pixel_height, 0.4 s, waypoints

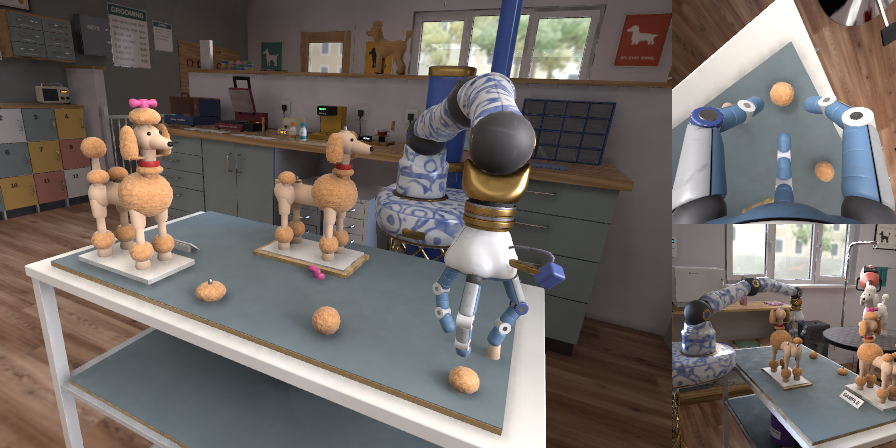R 193 294 457, -2 100 -9, -100 -3 -1, 53, tips 0 -34 146, 30 17 146, -29 17 147. Base. Camera 385, 2 31 95, 100 -5 0

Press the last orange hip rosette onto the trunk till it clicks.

R468347073498500500500t500500500i500500500m500500500
